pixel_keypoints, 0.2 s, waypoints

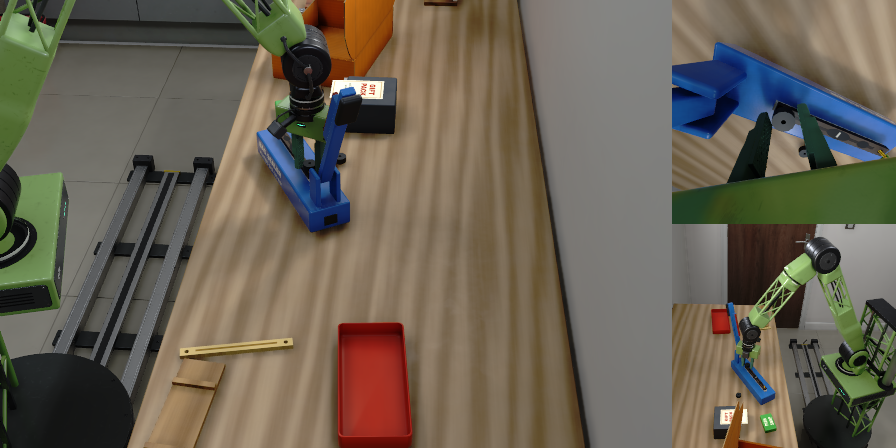R -50 -105 1754, 2 79 62, -88 -28 38, 34. Base. Camera 1088, -2 -78 -62

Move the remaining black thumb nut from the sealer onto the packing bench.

R471337500481420502465414498 B500500500
